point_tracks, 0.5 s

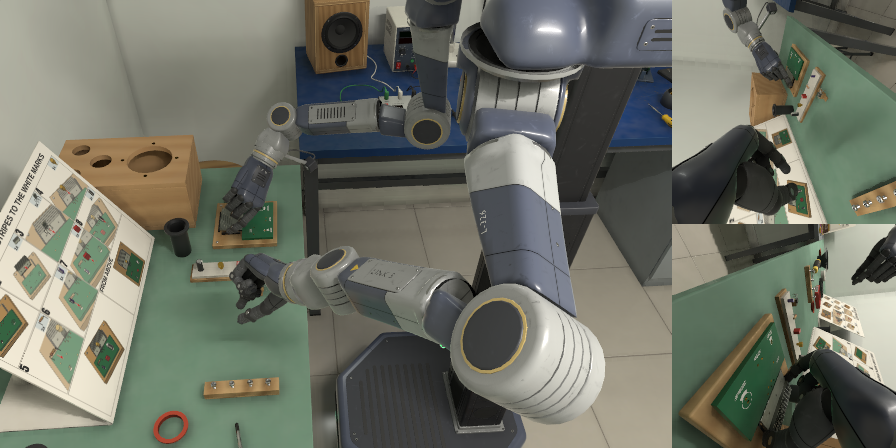R -226 -15 1210, -67 57 47, 8 68 -72, 44, tips 14 7 124, 15 86 125, 6 45 63, -10 43 56, -22 42 51. L -145 134 876, -67 64 38, 24 66 -71, 4, tips 15 -33 125, 16 -60 125, 6 -44 74, -10 -40 66, -21 -39 59. Base. Camera 855, 1 -72 -69
0: (265.0, 182.5, 1.153)
1: (232.3, 206.3, 1.233)
2: (230.7, 226.2, 1.186)
3: (0.014, 0.007, 0.124)
4: (0.015, 0.086, 0.125)
5: (0.006, 0.045, 0.063)
6: (-0.010, 0.043, 0.056)
7: (-0.022, 0.042, 0.051)
10: (291.7, 261.4, 0.831)
11: (243.8, 314.1, 0.867)
12: (242.0, 302.1, 0.884)
13: (0.015, -0.033, 0.125)
14: (0.016, -0.060, 0.125)
15: (0.006, -0.044, 0.074)
16: (-0.010, -0.040, 0.066)
17: (-0.021, -0.039, 0.059)
base: (0.000, 0.000, 0.000)

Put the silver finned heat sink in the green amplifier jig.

0: (265.2, 182.8, 1.153)
1: (232.6, 205.2, 1.236)
2: (230.7, 227.9, 1.183)
3: (0.014, 0.001, 0.124)
4: (0.014, 0.094, 0.125)
5: (0.006, 0.044, 0.069)
6: (-0.010, 0.043, 0.060)
7: (-0.021, 0.040, 0.056)
10: (291.6, 261.4, 0.831)
11: (243.8, 314.0, 0.867)
12: (241.9, 302.1, 0.884)
13: (0.015, -0.032, 0.124)
14: (0.015, -0.061, 0.126)
15: (0.006, -0.044, 0.073)
